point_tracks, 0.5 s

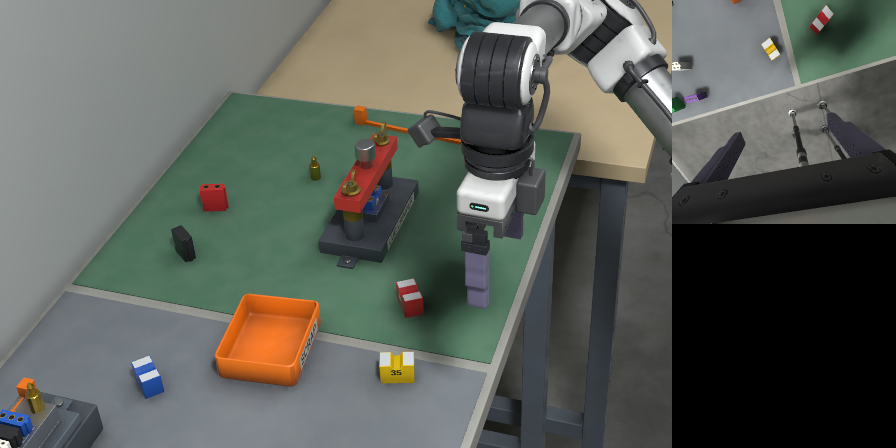R 166 37 1156, 8 80 59, 40 -57 72, 110. Base. Camera 932, -8 -80 -59
0: (496.1, 162.8, 1.084)
1: (475.6, 297.8, 1.109)
2: (513.4, 223.3, 1.202)
base: (0.000, 0.000, 0.000)

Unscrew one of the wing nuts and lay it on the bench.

0: (496.1, 162.7, 1.084)
1: (475.8, 297.8, 1.109)
2: (513.5, 223.3, 1.202)
base: (0.079, 0.045, 0.000)
